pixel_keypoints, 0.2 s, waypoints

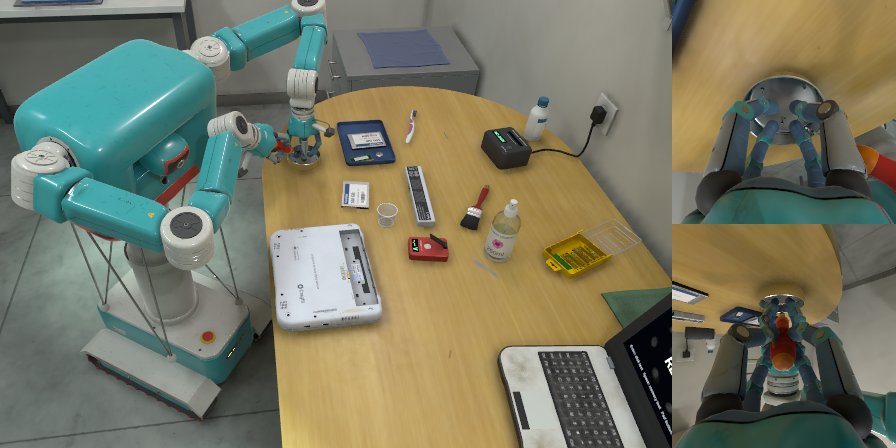R -146 -197 1381, 42 4 91, -29 -94 17, 17, tips 0 -16 122, 14 0 122, 0 14 122, -16 0 122. L -90 -194 1491, -3 72 70, 16 69 -71, 22, tips 0 17 123, 18 0 123, 0 -18 123, -18 0 123. Base. Camera 1674, 3 -72 -69

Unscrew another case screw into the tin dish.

R421372513447391513445379511t500523485i470509478m506465471r530510479 L466338500467401498466386502t500500500i500500500m500500500r500500500 B500500500
